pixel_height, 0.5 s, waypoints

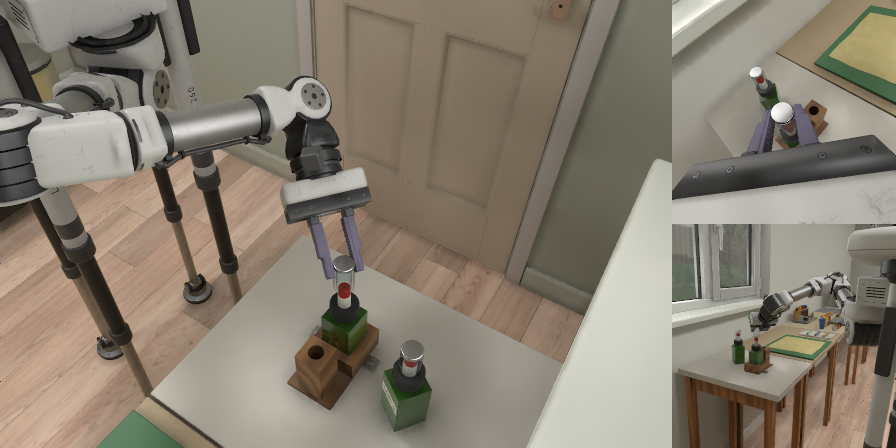R 3 580 481, 25 60 -76, -95 1 -30, 28. Base. Camera 780, -1 72 69, 100 1 0

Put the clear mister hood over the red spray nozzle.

R342279172500500500496 B500500500
